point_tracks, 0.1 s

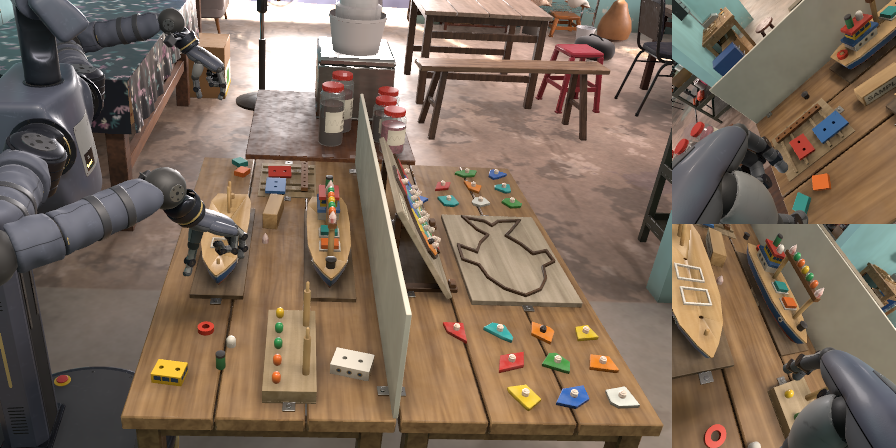R -241 72 1368, -6 87 48, 73 -29 62, 96, tips 15 -12 123, 23 106 124, 6 106 125, -10 40 66, -22 39 60. L -360 -371 1986, -6 87 48, -100 -7 0, 27, tips 15 -17 125, 15 -76 125, 6 -43 75, -10 -40 66, -22 -39 60. Camera 914, 6 -87 -48
0: (211.0, 205.6, 1.310)
1: (187.3, 269.2, 1.332)
2: (236.7, 250.1, 1.404)
3: (0.015, -0.012, 0.123)
4: (0.023, 0.106, 0.124)
5: (0.006, 0.106, 0.125)
6: (-0.010, 0.040, 0.066)
7: (-0.022, 0.039, 0.060)
10: (208.1, 52.0, 1.928)
11: (200.9, 93.0, 1.986)
12: (217.4, 94.2, 1.986)
13: (0.015, -0.017, 0.125)
14: (0.015, -0.076, 0.125)
15: (0.006, -0.043, 0.075)
16: (-0.010, -0.040, 0.066)
17: (-0.022, -0.039, 0.060)

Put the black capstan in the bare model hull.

0: (205.9, 230.3, 1.316)
1: (181.1, 292.0, 1.341)
2: (233.2, 274.1, 1.406)
10: (223.7, 61.7, 1.932)
11: (217.5, 102.5, 1.989)
12: (231.8, 103.4, 1.990)
13: (0.015, -0.019, 0.125)
14: (0.015, -0.075, 0.125)
15: (0.006, -0.044, 0.075)
16: (-0.010, -0.041, 0.066)
17: (-0.021, -0.039, 0.059)
